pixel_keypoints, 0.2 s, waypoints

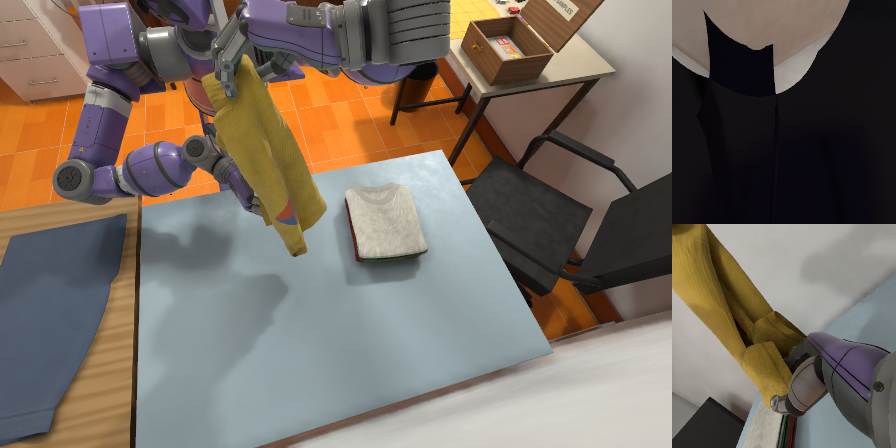R -107 -69 694, 98 4 18, 5 88 -48, 34, tips 15 22 124, 21 71 125, 4 72 125, -12 72 122. L -126 -184 391, -71 37 60, 70 30 65, 4, tips 16 -33 125, 21 -52 126, 3 -52 126, -12 -47 122. Base. Camera 758, 4 -48 -88

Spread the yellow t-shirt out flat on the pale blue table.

R401445501457437499457465503t500504500i500497500m500499500r500496500 L460165500406285496392271504t499485496i499510496m501504498r500500500 B500500500
